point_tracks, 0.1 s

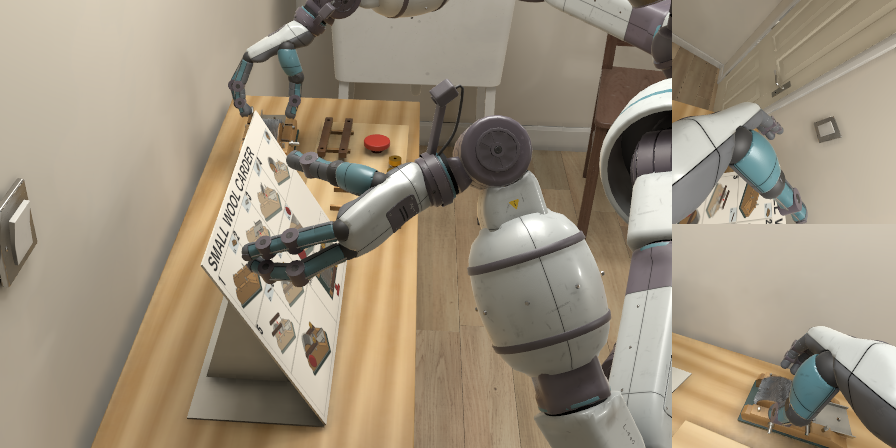R -130 -222 1754, -4 98 22, -99 -6 9, 66, tips 21 14 153, 30 101 155, 5 101 155. L -65 -19 1065, -92 -8 39, 30 -79 54, 119, tips 21 13 152, 30 -130 154, 6 -130 154. Base. Camera 923, 0 -83 -55
0: (268.4, 42.7, 1.728)
1: (289.1, 108.0, 1.750)
2: (244.4, 105.6, 1.757)
3: (0.021, 0.014, 0.153)
4: (0.030, 0.101, 0.155)
5: (0.005, 0.101, 0.155)
10: (375.9, 213.7, 1.018)
11: (298.2, 161.2, 1.102)
12: (258.4, 254.5, 1.027)
13: (0.021, 0.013, 0.152)
14: (0.030, -0.130, 0.154)
15: (0.006, -0.130, 0.154)
base: (0.000, 0.000, 0.000)

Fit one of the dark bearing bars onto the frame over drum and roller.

0: (279.1, 37.8, 1.735)
1: (296.0, 103.9, 1.753)
2: (252.7, 98.9, 1.771)
10: (376.2, 213.4, 1.018)
11: (298.4, 160.9, 1.102)
12: (258.8, 254.2, 1.027)
